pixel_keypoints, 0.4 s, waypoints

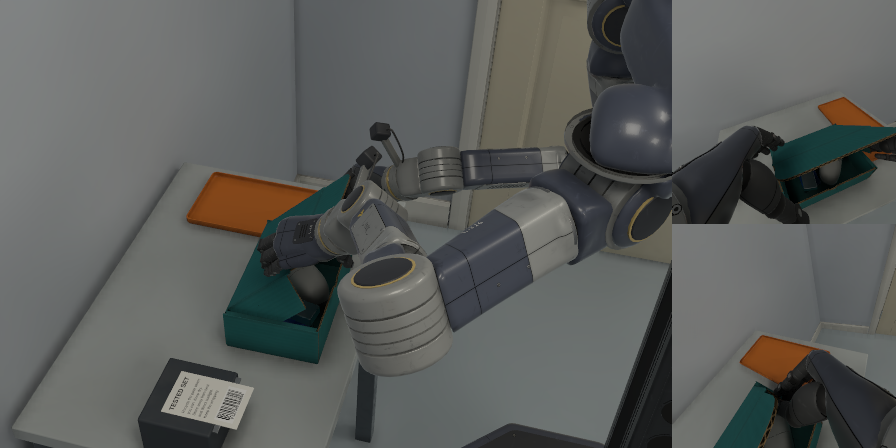R -17 -31 1518, -79 55 27, -4 -48 88, 0, tips 15 35 125, 21 49 125, 4 51 125, -13 49 122, -28 49 109. L -38 47 1325, 11 42 90, 97 14 -19, 96, tips 15 9 124, 21 -102 125, 4 -102 125, -13 -103 122, -27 -100 105. Base. Camera 1121, 1 -75 -66

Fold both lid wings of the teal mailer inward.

R544411500489476502489469499t501509498i500498499m500499500r501499500l500500500 L478449550523509547454493545t500500500i500499500m500500500r500500500l499498499 B500500500
